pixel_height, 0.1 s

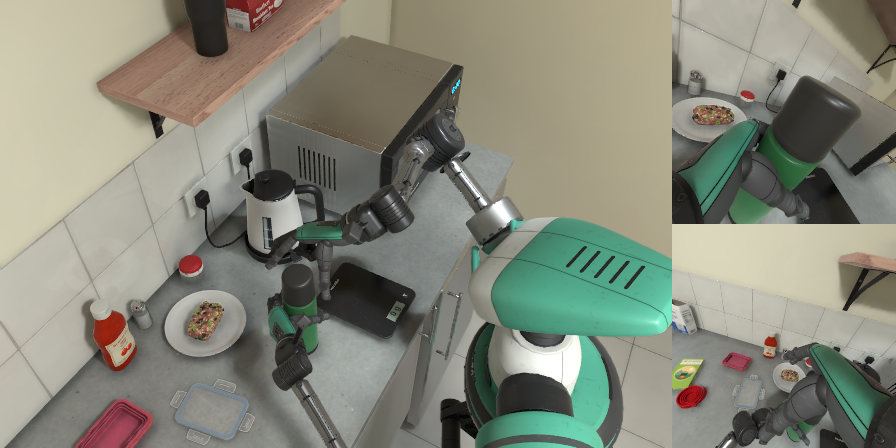R -72 861 704, -34 88 -33, -84 -13 53, 96, tips 15 -13 123, 24 106 124, 6 106 125, -10 40 66, -21 39 60. L -82 1143 853, 49 42 77, 83 3 -55, 96, tips 15 13 123, 21 -106 124, 3 -106 125, -12 -107 122, -28 -105 102. Camera 1280, 0 72 70, 100 1 0

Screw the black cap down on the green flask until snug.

Rt499499500i500500500m500500500r500500500l500500500 Lt500500500i500500500m500501500r500500500l500501500
